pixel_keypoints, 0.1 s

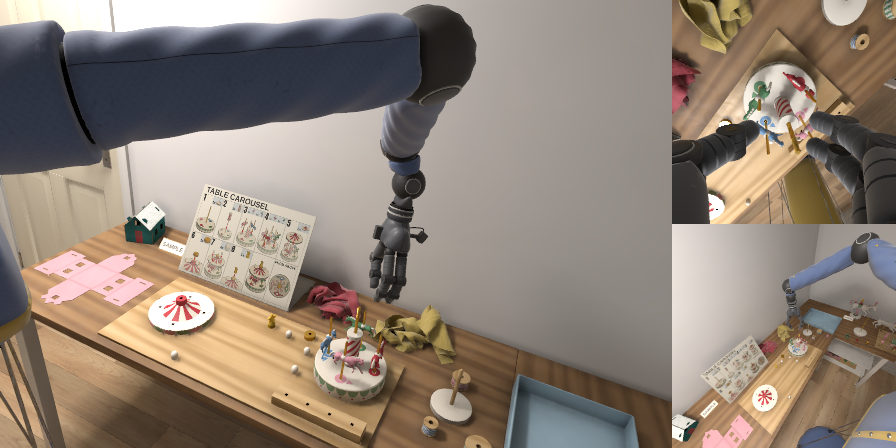R 105 154 1115, -23 94 26, 22 31 -92, 50, tips 0 -37 176, 15 36 178, -15 35 178. Base. Camera 1645, 10 -89 -45

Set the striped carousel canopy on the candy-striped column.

R545513458528569473544594474t500500500i500500500m500500500 B500500500
